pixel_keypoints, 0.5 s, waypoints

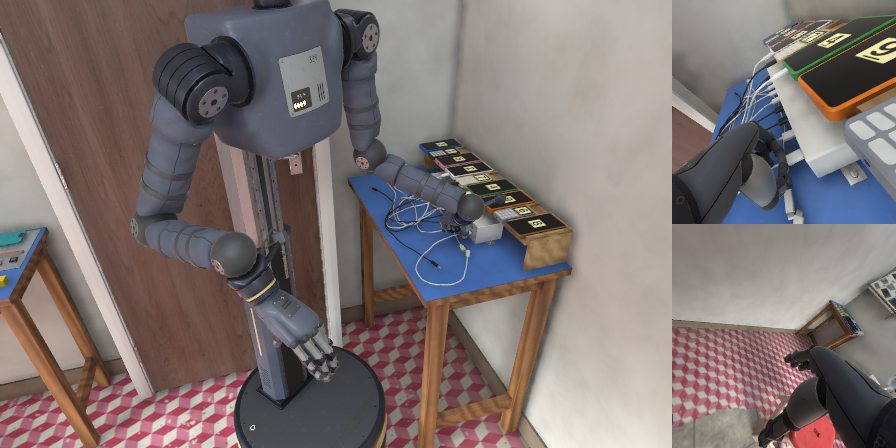R -56 228 799, 5 84 54, 87 22 -43, 96, tips 15 -12 123, 21 106 124, 4 106 125, -13 107 122, -28 104 102. L 387 40 1402, 23 75 62, 29 55 -78, 0, tips 17 -40 106, 19 -50 108, 7 -43 66, -10 -40 58, -21 -40 53. Base. Camera 830, -5 -84 -54

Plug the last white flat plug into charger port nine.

R462615500442673500497707500t500500500i500500500m500500500r500500500l500500500 L624472500629520498624513503t506471475i507526473m500499498r499498497l500499498 B500500500
